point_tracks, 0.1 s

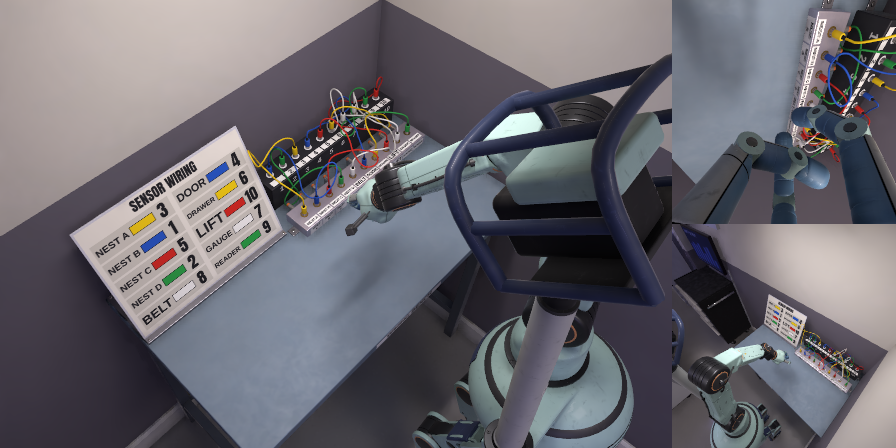R 72 -37 1336, -17 12 98, -27 -96 7, 26, tips 0 28 103, 15 8 147, -15 9 146. Base. Camera 1240, 0 -60 -80
0: (379.8, 198.5, 1.218)
1: (369.6, 216.5, 1.334)
2: (364.0, 197.1, 1.337)
3: (0.000, 0.028, 0.103)
4: (0.015, 0.008, 0.147)
5: (-0.015, 0.009, 0.146)
base: (0.000, 0.000, 0.000)

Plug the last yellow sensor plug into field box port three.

0: (386.6, 203.2, 1.210)
1: (376.6, 221.9, 1.325)
2: (371.0, 202.6, 1.330)
5: (-0.015, 0.008, 0.146)
